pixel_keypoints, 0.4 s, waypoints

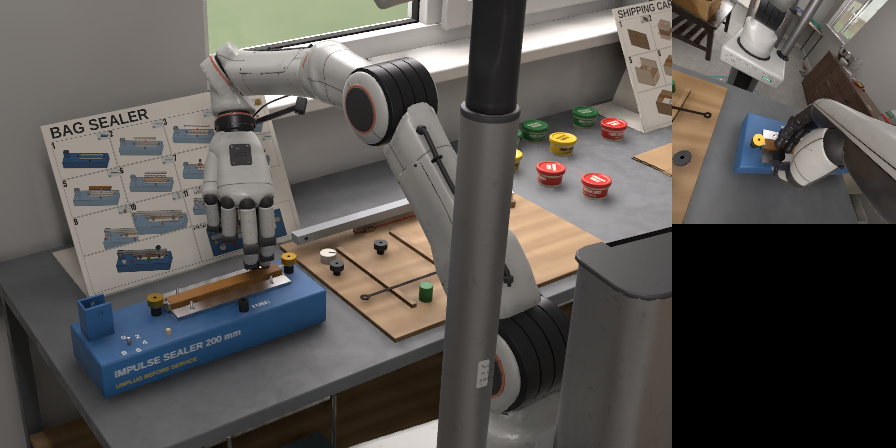R -131 44 1595, -1 89 46, 16 46 -88, 24, tips 21 44 177, 34 89 178, 9 90 178, -14 58 90, -31 56 81. Base. Camera 887, 1 -88 -47

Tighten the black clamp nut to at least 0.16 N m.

R415440499407532496429546503t500501500i500500500m500500500r500499504l500500503 B500500500
